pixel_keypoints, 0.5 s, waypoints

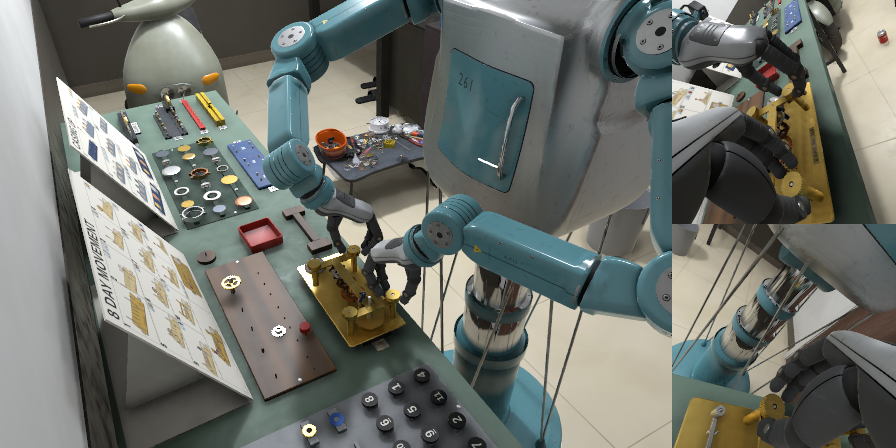R 33 44 1015, 4 80 59, 100 -4 -1, 27, tips 15 26 124, 24 68 125, 6 68 125. L 99 116 913, 4 81 58, 77 34 -53, 29, tips 14 -24 124, 24 -68 125, 6 -69 126. Base. Camera 717, -4 -81 -59

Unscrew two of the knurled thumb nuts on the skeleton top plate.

R515454501508522518525543484t500500500i500500500m500500500 L557517499556616490555584509t499500500i500500500m501500500 B499500500
